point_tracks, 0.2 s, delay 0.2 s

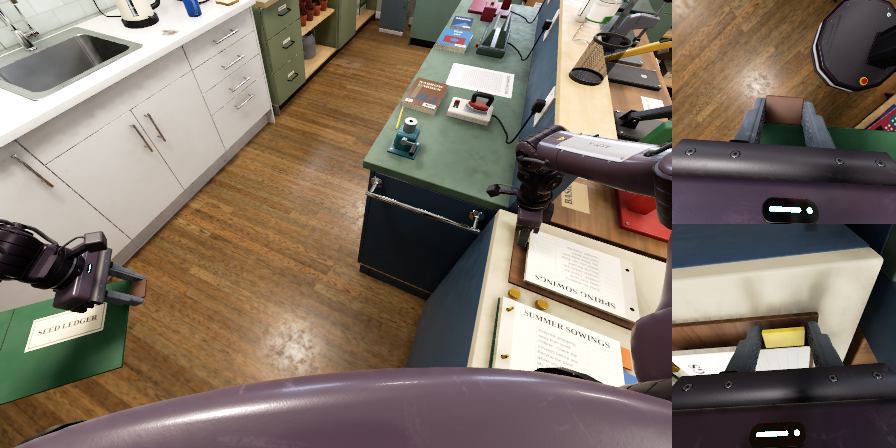R 512 28 753, 29 66 70, 44 -74 51, 51. L -410 134 563, 32 45 83, 30 79 -54, 39. Base. Head -6 55. Camera 659, 0 -57 -82
0: (531.0, 202.0, 0.669)
1: (520.7, 243.0, 0.735)
2: (523.1, 223.5, 0.771)
10: (68.6, 270.9, 0.463)
11: (133.5, 302.3, 0.547)
12: (136.2, 275.7, 0.579)
base: (0.000, 0.000, 0.000)
head: (-0.098, 0.962)

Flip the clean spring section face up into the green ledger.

0: (533.6, 202.9, 0.667)
1: (523.4, 240.2, 0.740)
2: (524.9, 227.6, 0.763)
10: (68.5, 270.7, 0.462)
11: (133.5, 299.2, 0.550)
12: (135.7, 278.8, 0.575)
